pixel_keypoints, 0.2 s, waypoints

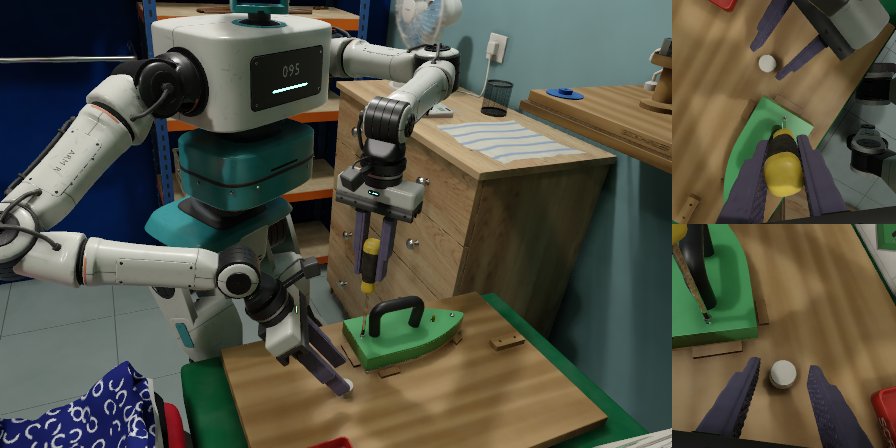R 4 248 846, 56 70 45, 9 49 -87, 51. L 58 75 858, -7 87 49, -88 -28 38, 29. Base. Camera 1395, 7 -87 -49

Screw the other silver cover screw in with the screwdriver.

R459655500 L541474503529563500536573505 B500500500
